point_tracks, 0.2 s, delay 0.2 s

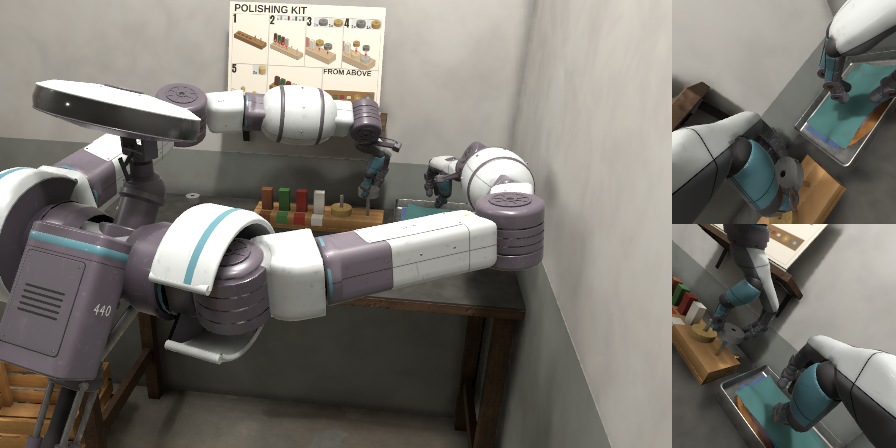R 273 -76 1729, -9 68 73, -26 -72 64, 25, tips 21 35 153, 30 80 155, 5 81 154. L 97 -105 1769, -18 85 49, -42 38 -83, 50, tips 21 -22 153, 30 -92 155, 6 -92 154. Base. Camera 1582, 3 -90 -43
0: (444.5, 162.6, 1.641)
1: (437.9, 201.0, 1.715)
2: (431.9, 189.6, 1.743)
3: (0.021, 0.035, 0.153)
4: (0.030, 0.080, 0.155)
5: (0.005, 0.081, 0.154)
10: (379.1, 146.5, 1.710)
11: (365.0, 189.8, 1.740)
12: (374.3, 181.5, 1.798)
13: (0.021, -0.022, 0.153)
14: (0.030, -0.092, 0.155)
15: (0.006, -0.092, 0.154)
base: (0.000, 0.000, 0.000)

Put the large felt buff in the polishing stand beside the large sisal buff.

0: (444.5, 162.7, 1.641)
1: (437.9, 201.1, 1.715)
2: (431.9, 189.7, 1.743)
3: (0.021, 0.036, 0.153)
5: (0.006, 0.082, 0.154)
10: (378.5, 147.5, 1.710)
11: (365.5, 189.9, 1.745)
12: (372.7, 183.3, 1.791)
13: (0.021, -0.027, 0.152)
14: (0.030, -0.089, 0.154)
15: (0.006, -0.091, 0.154)
